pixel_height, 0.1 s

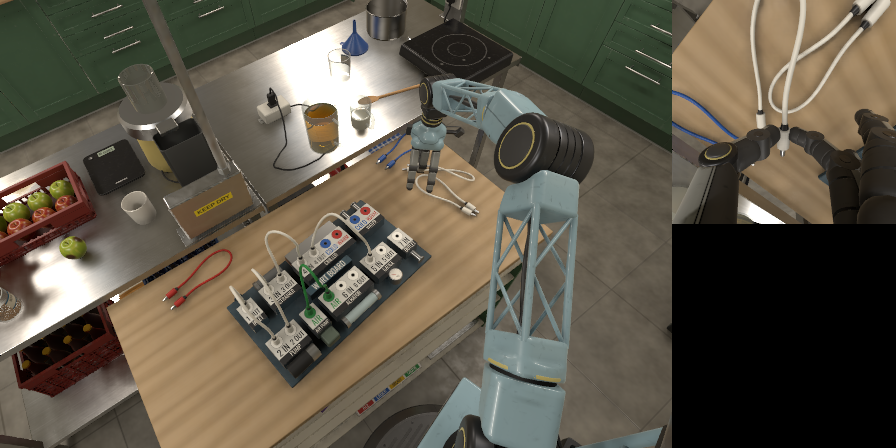R 202 992 886, -7 100 0, -12 0 -99, 9, tips 0 -17 175, 30 97 176, 0 15 177, -30 94 176. Base. Camera 1087, -6 83 55, 100 7 0

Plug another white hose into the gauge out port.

R421155133497523487491t500530483i500500500m500454470r500500500 B500500500
